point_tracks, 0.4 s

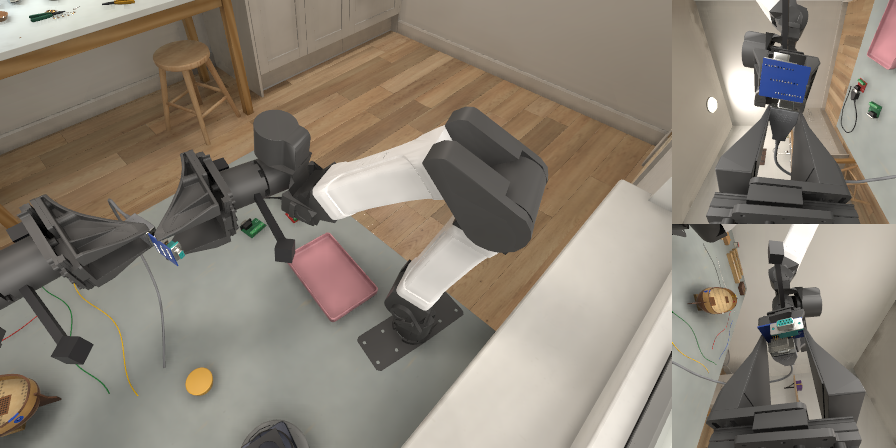R -205 24 457, -83 39 -40, 14 -55 -82, 44. L -242 18 461, 73 -53 43, -14 50 86, 30. Camera 639, 0 -62 -78
0: (257.5, 206.3, 0.505)
1: (174.8, 254.9, 0.483)
2: (163.0, 228.7, 0.430)
10: (38.3, 296.2, 0.410)
11: (147.4, 246.2, 0.483)
12: (135.0, 227.6, 0.440)

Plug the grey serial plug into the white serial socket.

0: (258.1, 205.5, 0.508)
1: (175.8, 253.1, 0.481)
2: (166.1, 231.0, 0.437)
10: (42.6, 298.0, 0.411)
11: (149.7, 246.3, 0.480)
12: (140.2, 231.3, 0.446)
